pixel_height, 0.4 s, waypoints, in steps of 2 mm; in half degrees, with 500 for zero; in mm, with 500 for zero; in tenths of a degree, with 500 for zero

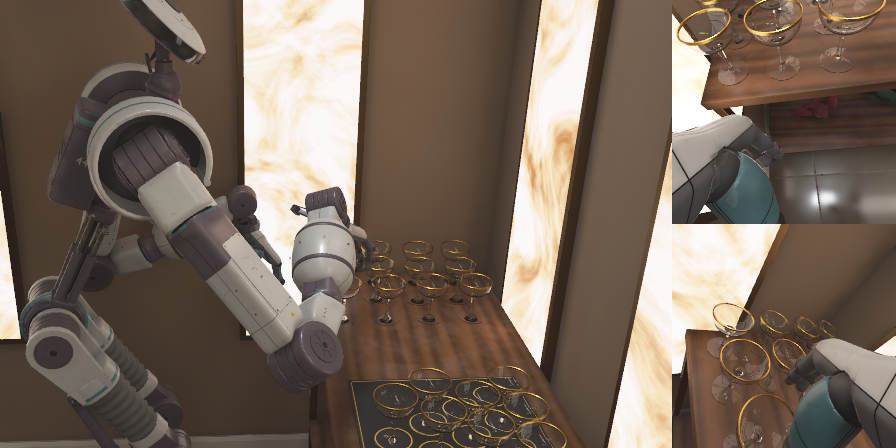R 60 867 1804, 0 100 1, 64 -1 77, 119, tips 21 -12 152, 30 126 155, 5 128 154. L -195 985 1907, -31 87 -39, -81 -46 -37, 119, tips 21 14 152, 30 -130 154, 6 -130 154. Base. Camera 1732, 1 38 93, 100 -4 0

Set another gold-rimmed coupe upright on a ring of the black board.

R345274427500500500492t500506501i500498500m500496500 L253289374i500500500m500500500 B500500500
